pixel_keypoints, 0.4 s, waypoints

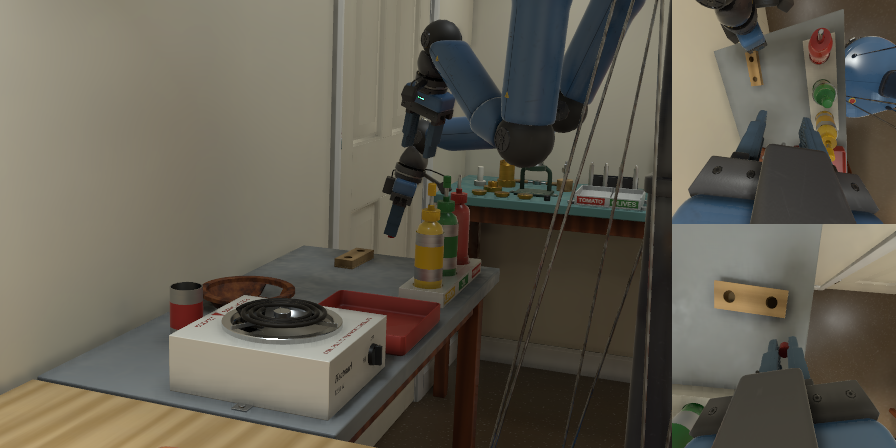R 127 12 2141, -28 93 24, 13 -21 97, 15. L 167 -157 1892, -15 87 47, 69 43 -58, 48. Base. Camera 521, 2 -98 -21

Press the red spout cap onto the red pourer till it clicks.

R580380485563457488564454481 L593299500 B500500500
